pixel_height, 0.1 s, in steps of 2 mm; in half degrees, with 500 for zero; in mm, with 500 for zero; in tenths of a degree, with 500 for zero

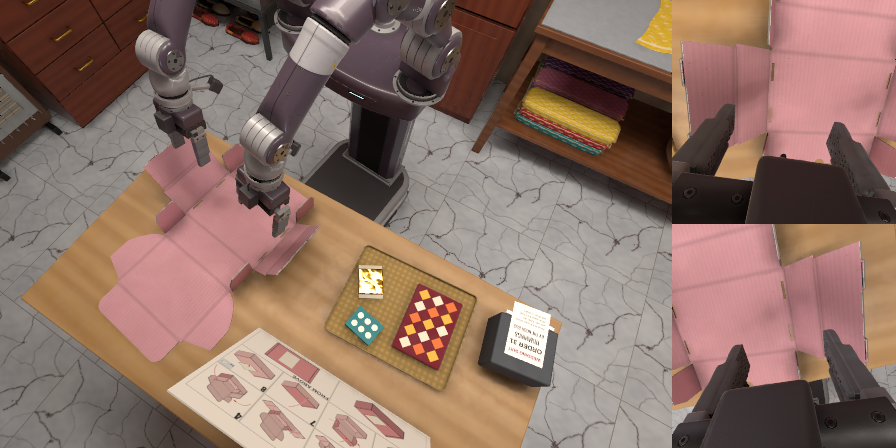R -316 689 495, -7 97 -22, -78 8 62, 76. L -145 690 339, -19 98 -10, -71 -7 70, 94. Base. Camera 1656, 1 91 42, 100 -1 0

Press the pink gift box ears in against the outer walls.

R207136480501500503482 L251206479499531495500 B500500500
